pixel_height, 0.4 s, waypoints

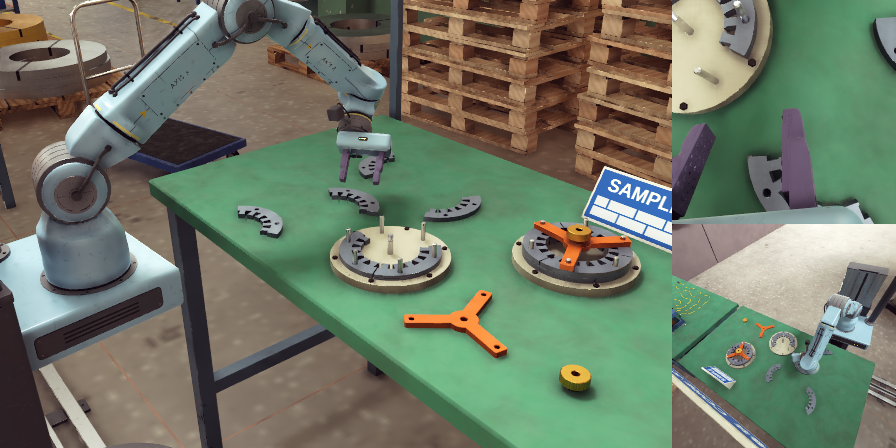R 8 545 1257, -19 66 -73, -97 0 25, 54. Base. Camera 636, -1 46 89, 100 2 0

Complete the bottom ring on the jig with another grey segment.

R345168091500448500500 B500500500
